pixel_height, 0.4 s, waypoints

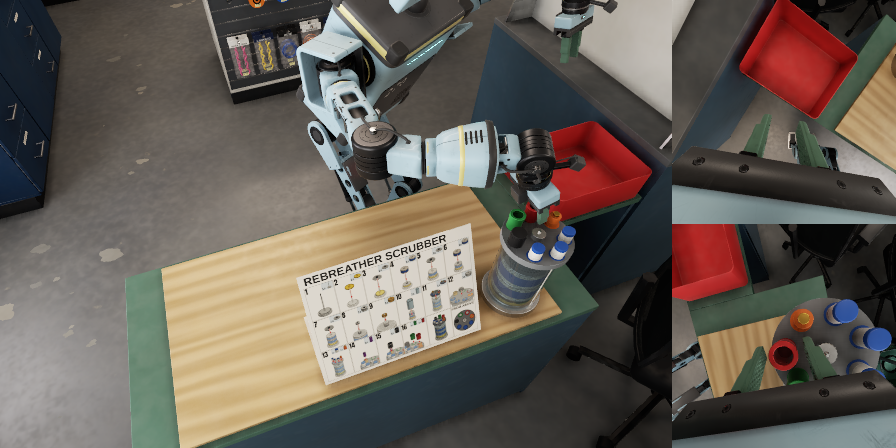R 419 789 658, 31 94 11, 31 1 -95, 52. L 635 711 1163, 16 97 -20, -77 0 -63, 36. Base. Camera 1084, -4 78 62, 100 5 0

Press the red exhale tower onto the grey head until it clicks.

R533193344499508501500 L568054373
